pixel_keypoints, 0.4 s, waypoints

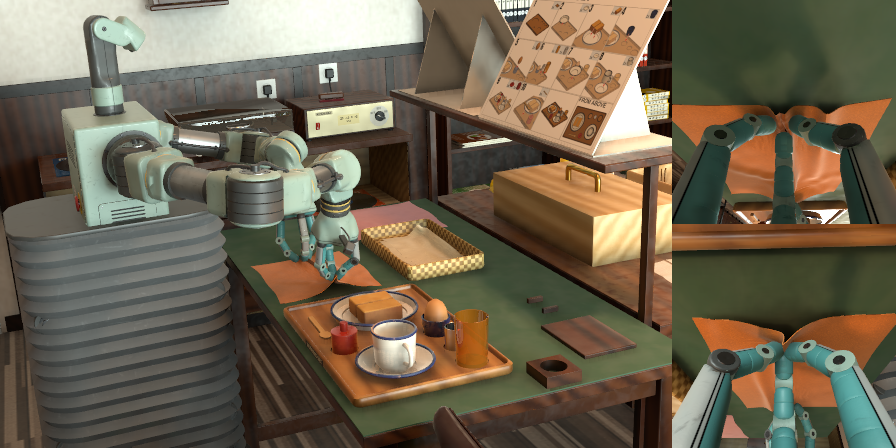R -5 101 1900, -2 86 52, -98 -12 16, 0, tips 0 -9 145, 7 5 145, -4 2 144. L -76 70 2084, 15 99 6, 68 -14 72, 11, tips 0 14 146, 13 -10 146, -9 -5 146. Base. Camera 702, -6 -95 -30

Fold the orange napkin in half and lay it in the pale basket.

R498497500t500504498i495497497m503498498 L457469501468546499462548503t500495500i495505500m507504500 B500500500
